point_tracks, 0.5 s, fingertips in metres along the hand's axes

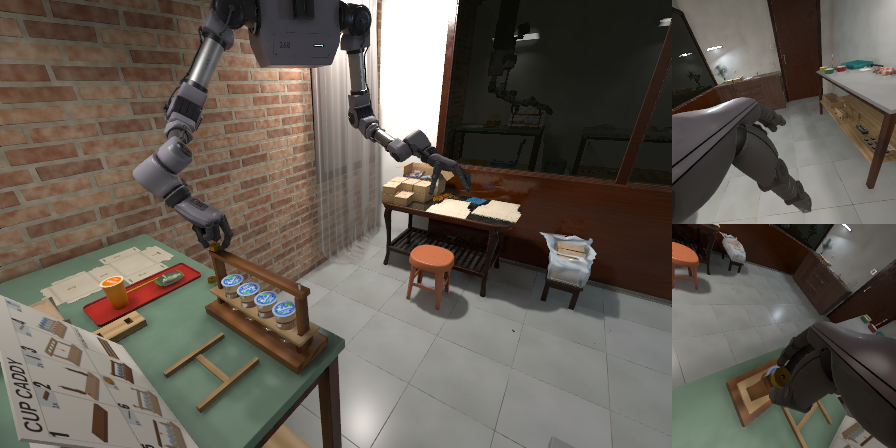R -327 53 823, 1 91 41, 100 1 -6, 31, tips 15 24 124, 23 70 125, 5 71 125, -11 40 66, -27 38 60. L 388 -119 1051, 3 99 -10, -88 8 47, 96, tips 15 12 123, 26 -105 124, 5 -106 125, -16 -106 122, -40 -102 103. Base. Camera 1380, -3 -91 -40
0: (205.3, 200.8, 0.774)
1: (204.3, 242.6, 0.824)
2: (223.0, 242.9, 0.821)
3 thumb: (0.015, 0.024, 0.124)
4 index: (0.023, 0.070, 0.125)
5 middle: (0.005, 0.071, 0.125)
6 ring: (-0.011, 0.040, 0.066)
7 little: (-0.027, 0.038, 0.060)
10: (445.4, 154.6, 1.063)
11: (430.5, 190.6, 1.078)
12: (466.1, 186.2, 1.024)
13 thumb: (0.015, 0.012, 0.123)
14 index: (0.026, -0.105, 0.124)
15 middle: (0.005, -0.106, 0.125)
16 ring: (-0.016, -0.106, 0.122)
17 little: (-0.040, -0.102, 0.103)
base: (0.000, 0.000, 0.000)

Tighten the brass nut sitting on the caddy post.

0: (205.3, 200.9, 0.774)
1: (208.5, 242.7, 0.825)
2: (218.9, 242.8, 0.823)
3 thumb: (0.015, 0.033, 0.124)
4 index: (0.021, 0.060, 0.125)
5 middle: (0.005, 0.060, 0.125)
